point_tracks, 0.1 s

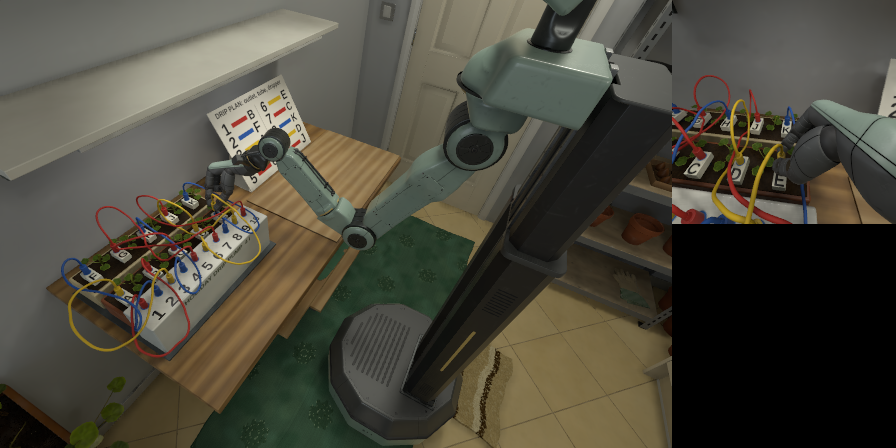R -353 -61 942, -38 88 29, -79 -47 40, 1, tips 19 41 149, 22 68 150, 8 54 76, -13 52 67. Base. Camera 1613, 9 -69 -72
0: (224.9, 163.3, 0.908)
1: (215.4, 203.4, 0.938)
2: (210.8, 200.2, 0.946)
3: (0.019, 0.041, 0.149)
4: (0.022, 0.068, 0.150)
5: (0.008, 0.054, 0.076)
6: (-0.013, 0.052, 0.067)
base: (0.000, 0.000, 0.000)

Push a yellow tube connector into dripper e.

0: (225.3, 165.1, 0.911)
1: (215.7, 205.0, 0.941)
2: (211.4, 201.9, 0.949)
3: (0.021, 0.055, 0.144)
4: (0.025, 0.054, 0.145)
5: (0.008, 0.053, 0.076)
